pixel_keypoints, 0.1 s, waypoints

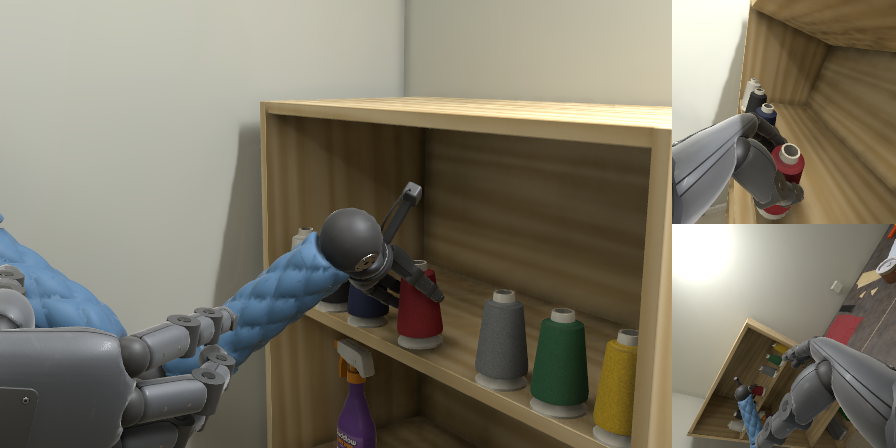R -124 49 437, 2 -19 98, 96 29 4, 96, tips 17 -13 122, 29 106 124, 6 107 125, -18 107 121. L 111 86 1088, 70 51 49, 48 16 -86, 42, tips 17 -10 124, 25 -66 125, 6 -72 125, -15 -72 121. Camera 371, 0 -98 -19

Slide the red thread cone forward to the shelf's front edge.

R188765503173587502376676502 L520529501589602507569589495t502481498i499510498m500506499r500501500
